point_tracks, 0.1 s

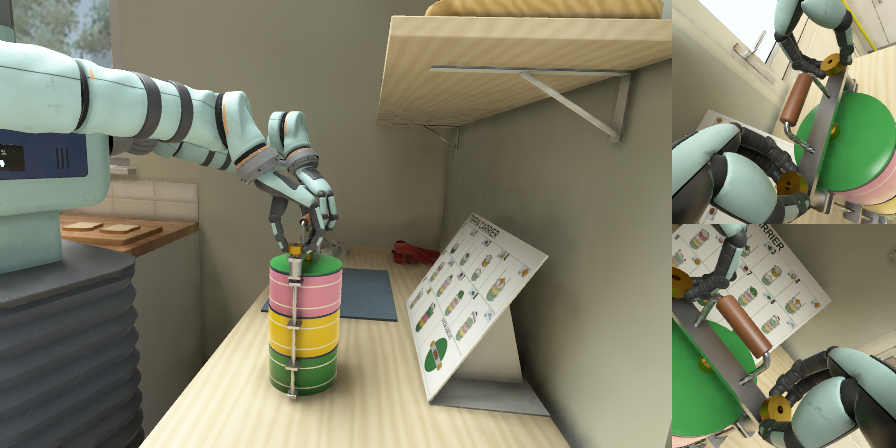R -62 33 563, -5 98 19, 100 5 -2, 18, tips 13 25 103, 21 55 104, 5 56 104. L -40 7 704, -5 98 20, -74 -17 66, 17, tips 15 -26 103, 20 -55 105, 5 -56 104. Base. Camera 1259, 4 -98 -19
0: (296.0, 164.4, 0.540)
1: (281.2, 244.2, 0.563)
2: (306.2, 245.6, 0.562)
3: (0.013, 0.025, 0.103)
4: (0.021, 0.055, 0.104)
5: (0.005, 0.056, 0.104)
10: (316.2, 162.1, 0.680)
11: (306.9, 224.8, 0.716)
12: (320.6, 228.2, 0.691)
13: (0.015, -0.026, 0.103)
14: (0.020, -0.055, 0.105)
15: (0.005, -0.056, 0.104)
base: (0.000, 0.000, 0.000)

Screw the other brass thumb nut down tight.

0: (296.4, 163.5, 0.539)
1: (287.9, 243.2, 0.565)
2: (301.3, 245.2, 0.557)
3: (0.014, 0.038, 0.099)
4: (0.019, 0.049, 0.102)
5: (0.005, 0.050, 0.102)
10: (316.5, 162.0, 0.680)
11: (311.9, 225.3, 0.713)
12: (316.7, 227.6, 0.693)
13: (0.015, -0.038, 0.099)
14: (0.019, -0.049, 0.103)
15: (0.005, -0.049, 0.102)
